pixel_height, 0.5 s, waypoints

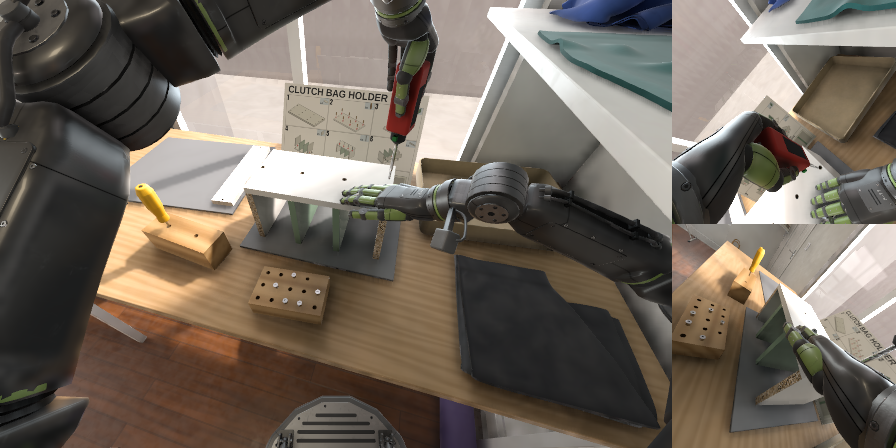R 92 385 336, -17 97 15, -77 -22 60, 30, tips 55 104 75, 27 143 97, 4 154 101, -17 145 98, -40 121 88. L 120 168 435, 0 100 -1, -55 -1 -83, 35, tips 16 -21 124, 21 -72 125, 4 -72 125, -12 -67 121, -27 -68 109. Base. Head 0 47. Camera 524, 0 73 68, 100 0 0

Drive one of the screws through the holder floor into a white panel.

R381238120491500491485t500500500i499494506m502475521r501495504l499502497 L405103352500500500485t503454480i499526492m501514496r501506498l500500500 B500500500 E499500
